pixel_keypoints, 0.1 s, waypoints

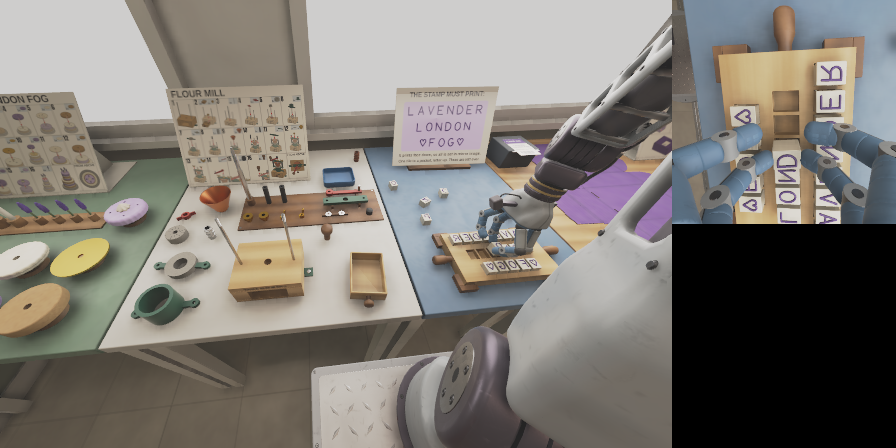R 380 52 539, -13 74 66, -9 -67 73, 33, tips 18 -25 130, 18 24 131, -18 22 148, -18 -18 147. Base. Camera 489, 0 -68 -73

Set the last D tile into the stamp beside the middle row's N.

R689473507663545501648518510t500500500i500500500m500493498r500506498 B500500500
